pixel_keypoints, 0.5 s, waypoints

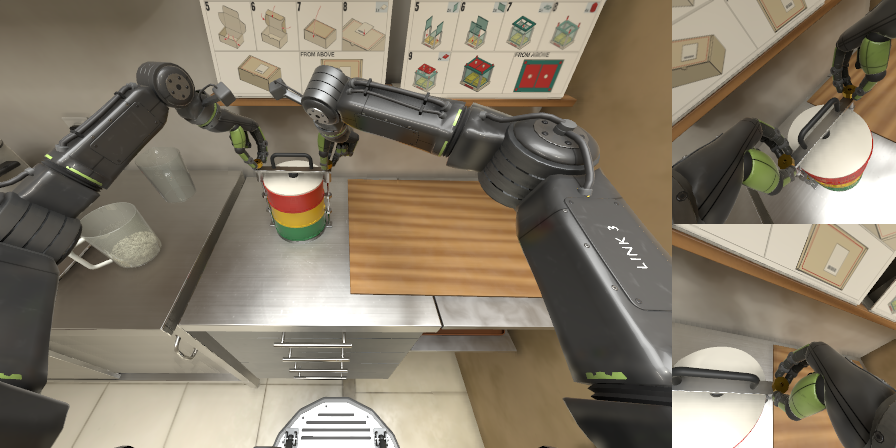R -21 -153 581, -18 63 76, 40 -66 64, 16, tips 15 32 123, 24 63 125, 5 62 125, -10 40 59, -21 40 54. L -198 -157 582, 17 74 65, -39 66 -65, 16, tips 17 -33 124, 23 -62 124, 6 -64 125, -10 -40 59, -21 -40 53. Base. Head 0 46. Camera 539, 0 -69 -72

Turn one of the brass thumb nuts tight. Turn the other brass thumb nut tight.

R497339490488409511495404490t501514495i498492497m501492497r499502498l500501498 L402327511417406513425402491t498485495i499506499m500510497r500499498l500498498 B500500500
